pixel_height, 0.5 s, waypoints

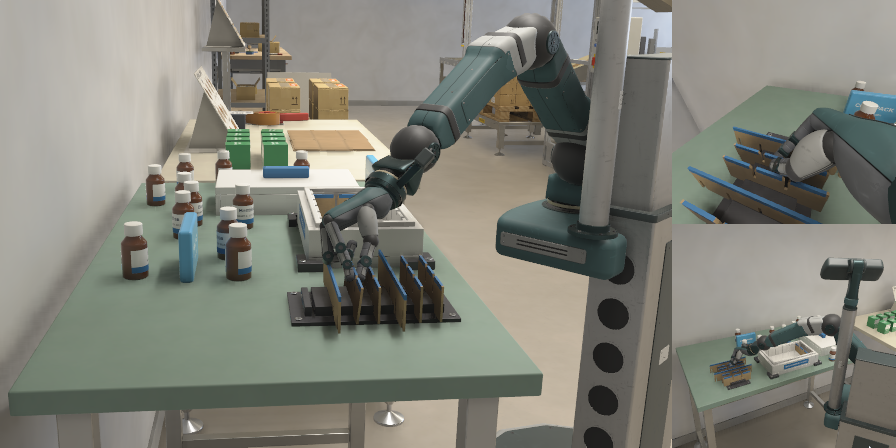R 28 342 1024, 7 77 -63, -99 0 -11, 0, tips 15 37 124, 17 50 125, 7 43 72. Base. Camera 393, 0 26 97, 100 -2 0

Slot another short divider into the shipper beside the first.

R351256075t500508498i500497499m500500495 B500500500
